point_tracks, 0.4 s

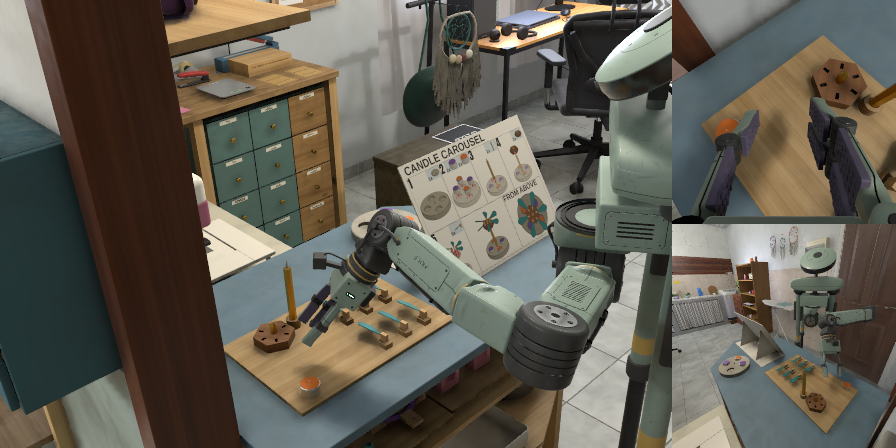R -45 191 1334, -58 72 38, 1 -46 89, 50. Base. Camera 883, -7 -88 -46
0: (349.2, 281.7, 1.289)
1: (310.2, 337.5, 1.304)
2: (311.6, 315.3, 1.365)
base: (0.000, 0.000, 0.000)

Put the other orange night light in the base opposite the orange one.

0: (345.8, 297.2, 1.252)
1: (312.2, 361.0, 1.249)
2: (303.2, 338.2, 1.309)
